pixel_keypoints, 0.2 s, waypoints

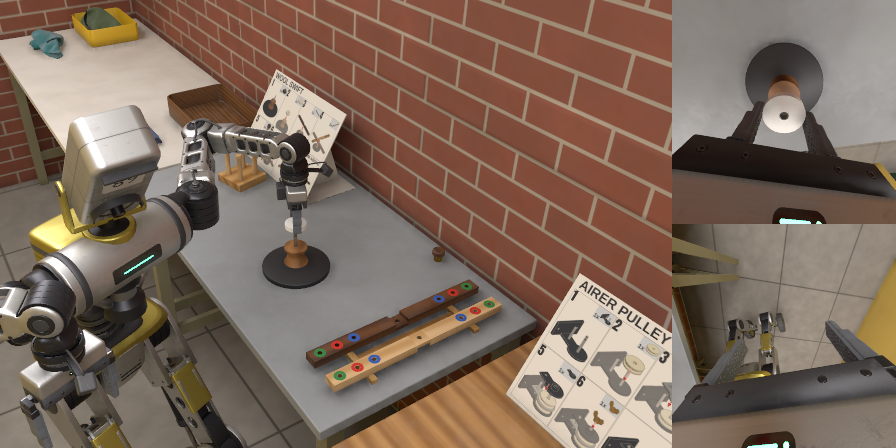R -387 286 1015, -1 83 56, -58 45 -68, 110. L -102 -5 1703, -1 83 56, 17 55 -82, 55. Base. Camera 1093, 1 -83 -56

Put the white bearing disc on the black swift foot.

R228696500 L457440503460511506457489501 B499500500
